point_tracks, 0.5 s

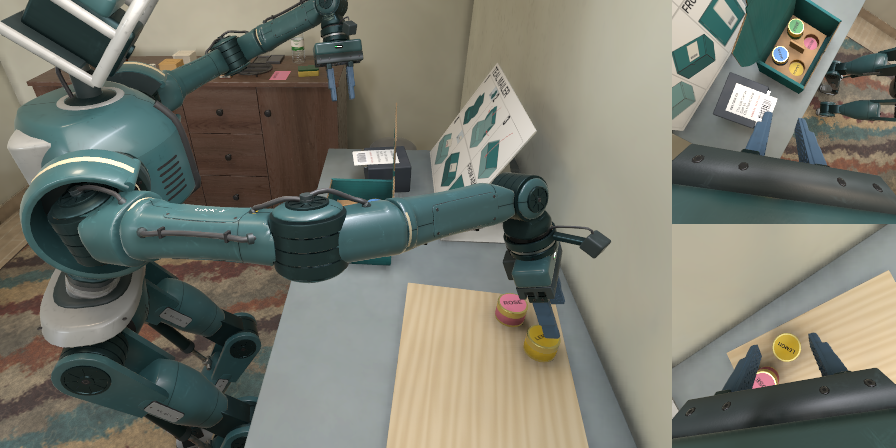R 333 136 702, 41 83 37, -45 54 -71, 66. L 16 -311 1107, 13 98 17, -98 15 -12, 32. Base. Camera 632, -4 -81 -58
0: (533.1, 248.0, 0.658)
1: (555.6, 293.8, 0.733)
2: (549.3, 331.7, 0.672)
10: (335.6, 42.1, 1.087)
11: (331.2, 95.3, 1.103)
12: (352.4, 92.9, 1.110)
base: (0.000, 0.000, 0.000)

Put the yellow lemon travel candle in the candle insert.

0: (529.9, 261.7, 0.673)
1: (552.6, 305.1, 0.747)
2: (546.2, 343.2, 0.686)
10: (335.6, 42.2, 1.087)
11: (331.2, 95.4, 1.103)
12: (352.5, 92.9, 1.110)
